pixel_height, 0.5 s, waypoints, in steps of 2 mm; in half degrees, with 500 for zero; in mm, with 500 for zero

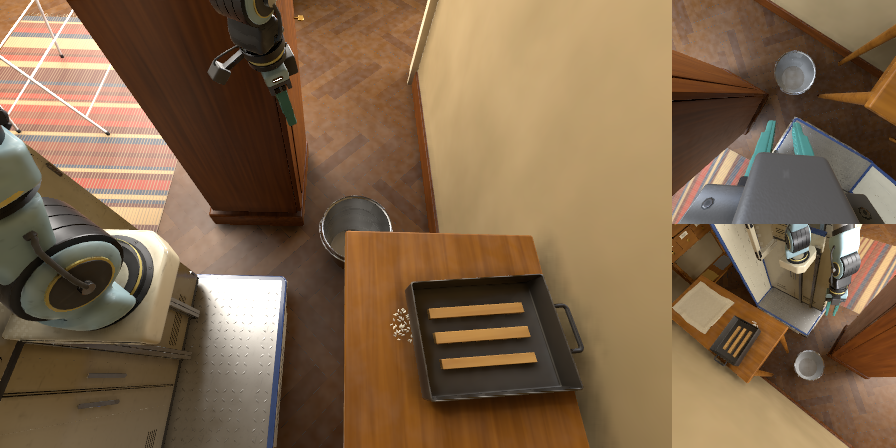R -86 483 478, 12 99 11, 40 5 -91, 24. Camera 1379, 2 90 43, 100 -2 0

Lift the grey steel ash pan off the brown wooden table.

R368156439506566488500
